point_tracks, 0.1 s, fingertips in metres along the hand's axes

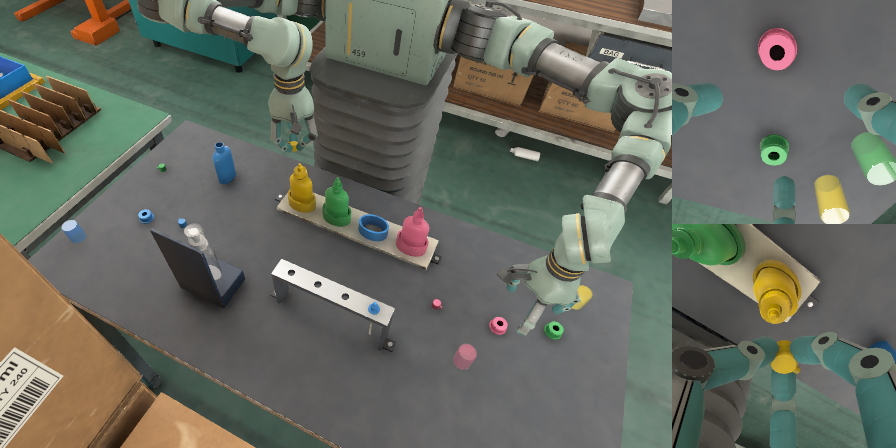R -94 -180 967, -2 62 78, -94 -27 19, 10, tips 0 -13 145, 11 7 145, -12 7 145. L 392 168 866, -1 62 79, -47 -70 54, 91, tips 0 53 147, 47 -27 146, -46 -26 146. Base. Camera 861, 1 -62 -79
0: (289.6, 97.7, 0.873)
1: (299.2, 144.6, 0.964)
2: (286.7, 141.4, 0.970)
3 thumb: (0.000, -0.013, 0.145)
4 index: (0.011, 0.007, 0.145)
5 middle: (-0.012, 0.007, 0.145)
10: (554.5, 275.5, 0.772)
11: (510.8, 285.1, 0.896)
12: (550.0, 329.4, 0.836)
13 thumb: (0.000, 0.053, 0.147)
14 index: (0.047, -0.027, 0.146)
15 middle: (-0.046, -0.026, 0.146)
base: (0.000, 0.000, 0.000)

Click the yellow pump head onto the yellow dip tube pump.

0: (293.5, 98.1, 0.870)
1: (306.2, 145.9, 0.960)
2: (286.9, 140.8, 0.969)
3 thumb: (0.000, 0.014, 0.127)
4 index: (-0.022, -0.013, 0.116)
5 middle: (0.021, -0.012, 0.115)
10: (586.6, 284.3, 0.777)
11: (536.5, 293.9, 0.900)
12: (581.7, 335.6, 0.844)
13 thumb: (0.000, 0.053, 0.146)
15 middle: (-0.047, -0.027, 0.146)
